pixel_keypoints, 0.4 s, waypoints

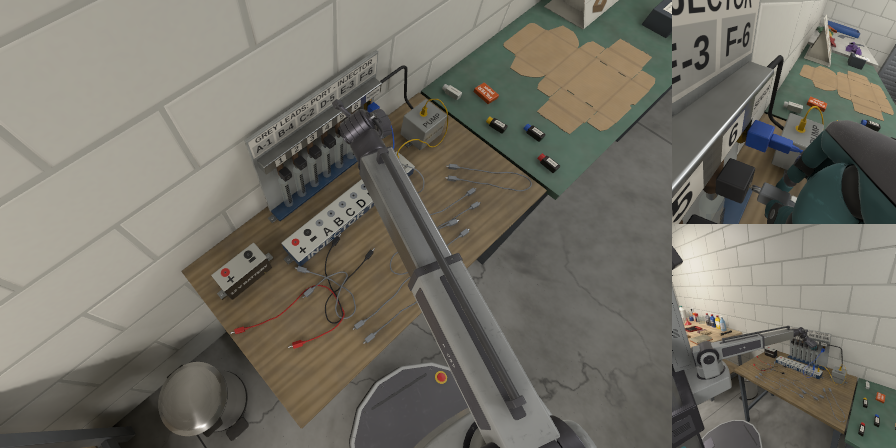R 89 -274 1174, -22 13 97, 79 -55 25, 0, tips 16 41 121, 15 64 122, 7 33 70, -8 29 64, -17 31 57. Base. Camera 1949, -2 -43 -90

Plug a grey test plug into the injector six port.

R540332502524360501531353503t502518492i503481495m500500500r500499499l501500501 B500500500
